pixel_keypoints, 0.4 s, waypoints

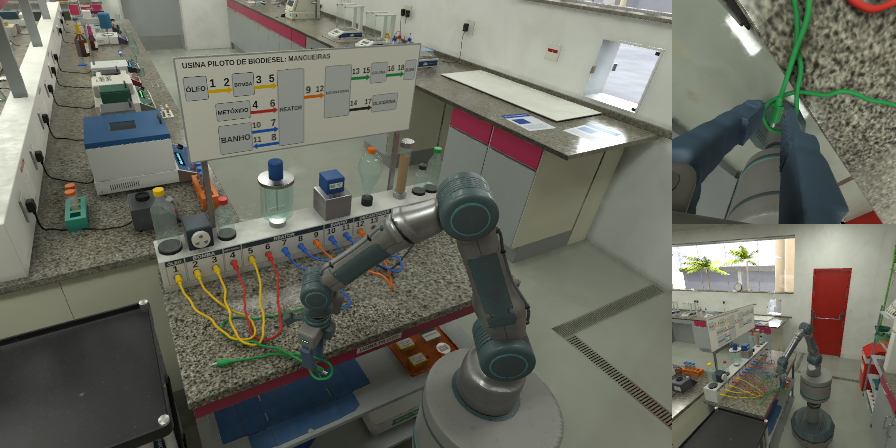R -51 344 1127, -3 80 60, 43 -53 73, 26. Base. Camera 962, 4 -83 -55

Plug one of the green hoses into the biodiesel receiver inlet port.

R483659528476714522484695523
